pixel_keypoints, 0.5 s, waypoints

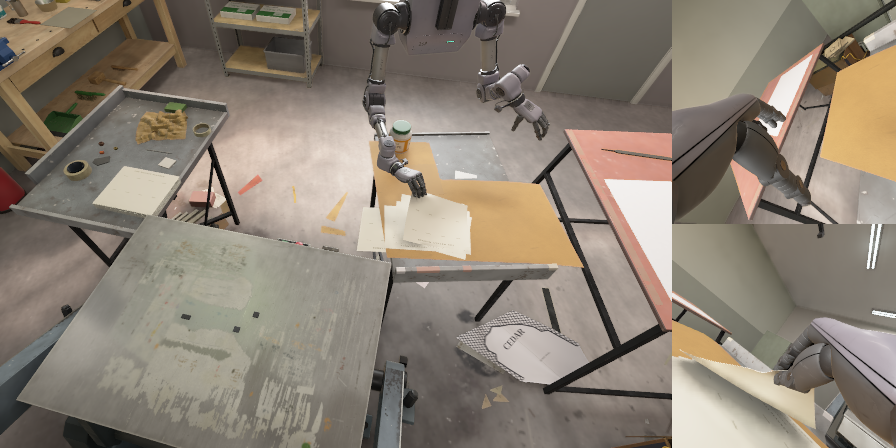R 365 -130 1511, 49 87 10, 37 -11 -92, 0, tips 14 39 125, 21 51 126, 5 50 125, -11 47 121, -28 48 109. L 806 -386 1516, 33 57 76, -68 -42 61, 96, tips 15 12 123, 26 -105 124, 5 -106 125, -16 -106 122, -40 -102 103. Base. Camera 1972, 0 -61 -80

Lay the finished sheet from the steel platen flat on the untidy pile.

R564424545575461547578460548t502518493i499491497m500496498r500500501l500501500 L691328500 B500500500
